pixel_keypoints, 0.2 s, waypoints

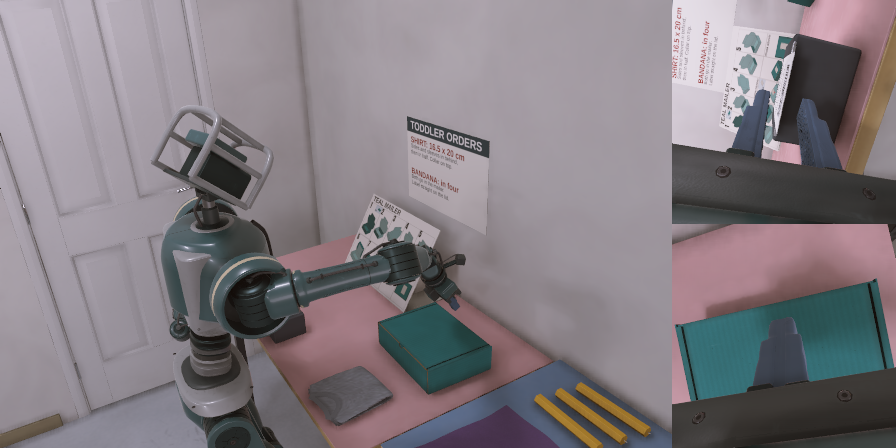R 337 231 1599, 52 66 54, 42 35 -84, 0. L -279 303 1780, 98 -14 12, 7 91 41, 26. Base. Camera 1055, -8 -91 -41

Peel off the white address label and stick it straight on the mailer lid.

R599581500614617500619622500 L378649502417649502415631502 B500500500
